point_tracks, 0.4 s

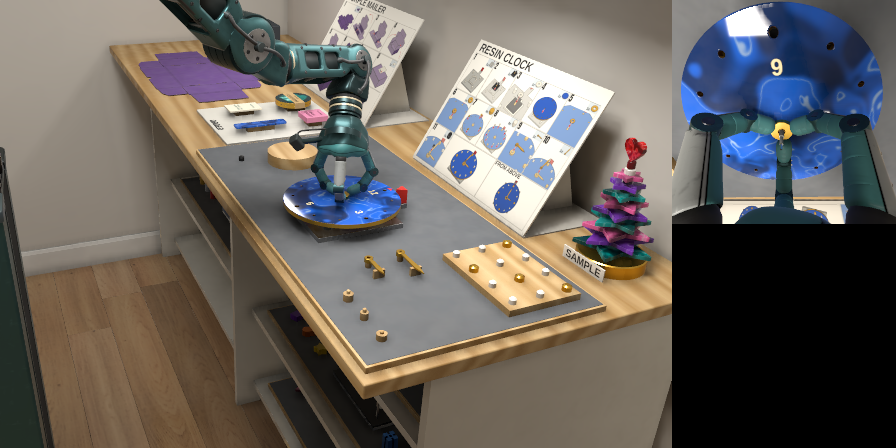R 11 -50 1391, -2 89 45, 12 -44 89, 20, tips 0 -20 136, 14 8 136, -16 9 136. Base. Camera 1467, 4 -89 -45
0: (342.9, 135.3, 1.337)
1: (339.8, 200.6, 1.373)
2: (342.1, 191.9, 1.408)
3: (0.000, -0.020, 0.136)
4: (0.014, 0.008, 0.136)
5: (-0.016, 0.009, 0.136)
base: (0.000, 0.000, 0.000)

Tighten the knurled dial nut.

0: (344.3, 135.9, 1.335)
1: (336.3, 198.3, 1.382)
2: (347.1, 195.4, 1.395)
3: (0.000, -0.008, 0.129)
4: (-0.001, -0.002, 0.124)
5: (-0.001, -0.001, 0.124)
